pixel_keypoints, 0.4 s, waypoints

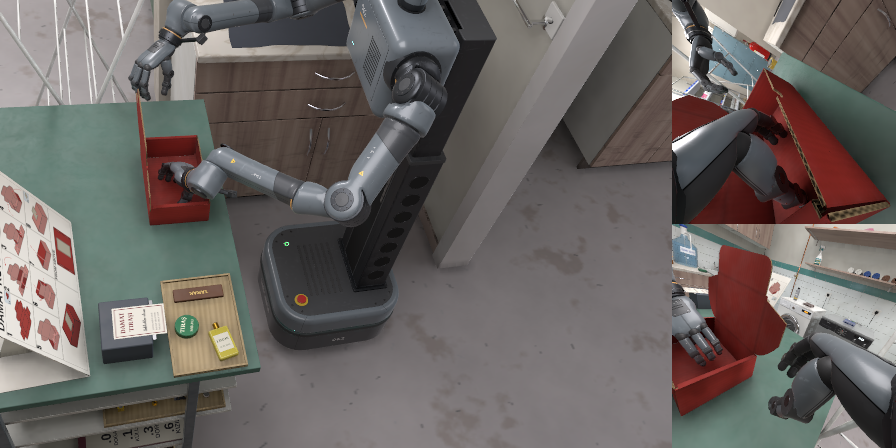R -488 -355 1960, -10 86 50, -70 29 -65, 40, tips 16 19 123, 26 75 124, 6 75 124, -15 75 121. L -423 -82 1918, -53 54 65, 26 83 -49, 80, tips 17 2 124, 28 -94 125, 6 -95 125, -17 -94 121. Base. Camera 1580, 20 -57 -79

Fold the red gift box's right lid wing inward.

R300248495308315486290316490t500500500i500501500m500500500r500500500 L358419506343478508338439504t504494501i500503501m500501500r500500500 B500500500
